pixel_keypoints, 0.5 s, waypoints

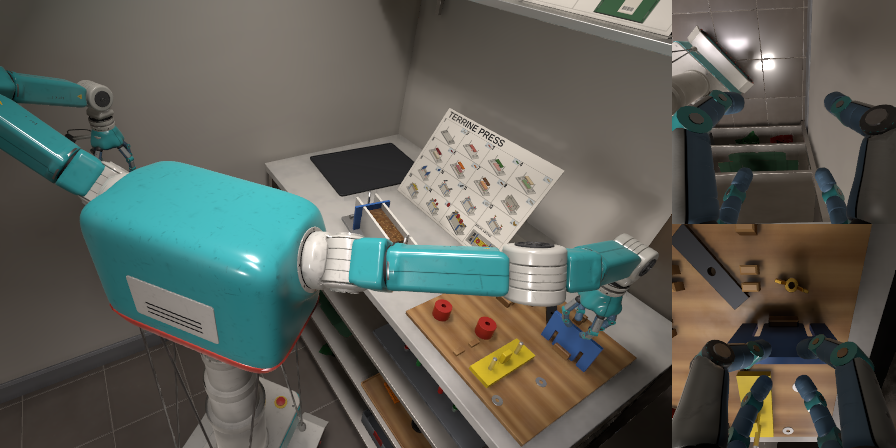R 558 230 917, -6 78 62, -25 59 -77, 34, tips 0 -24 123, 24 0 123, 0 24 123, -24 0 123. L -641 -165 1177, -7 78 62, -95 -23 19, 89, tips 0 51 123, 51 0 123, 0 -51 123, -51 0 123. Base. Camera 831, 6 -78 -62

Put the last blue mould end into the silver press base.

R764602513737645505741665518t500508500i491500500m500491500r507500500 L269358500264409501298420499t500500500i501500500m500500500r500500500 B500500500
